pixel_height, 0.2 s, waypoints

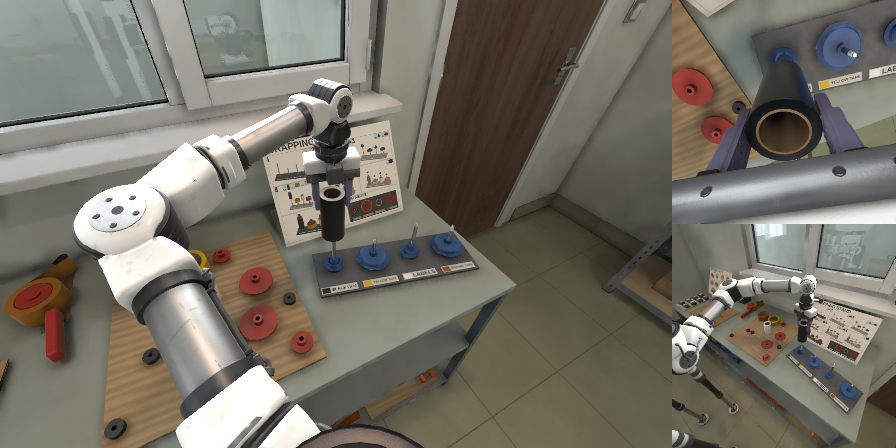R -8 415 530, 1 100 0, 98 -1 20, 58. Base. Camera 658, 0 67 74, 100 0 0

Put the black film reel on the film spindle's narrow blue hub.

R332217195500500500494 B500500500
